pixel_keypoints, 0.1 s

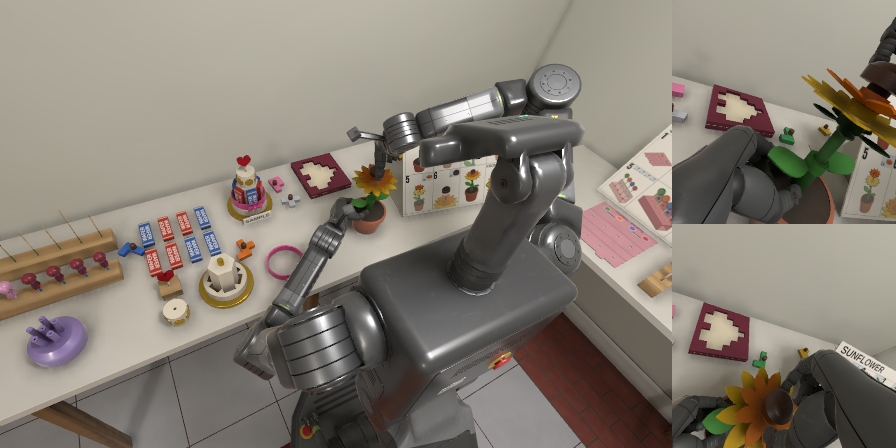R 114 -150 986, -8 64 76, 3 -76 65, 30, tips 15 15 125, 15 78 126, 6 44 74, -10 40 66, -22 40 59. L 81 -43 1101, 76 -1 65, 46 73 -51, 2, tips 20 -34 124, 18 -59 124, 7 -43 74, -10 -41 65, -21 -40 59. Base. Camera 886, 8 -64 -76

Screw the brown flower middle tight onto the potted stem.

R548362501545423506536409496t500500500i500500500m500499499r500500500l500500499 L495483511527489509521480514t496502500i497496501m500500499r500500500l500500500
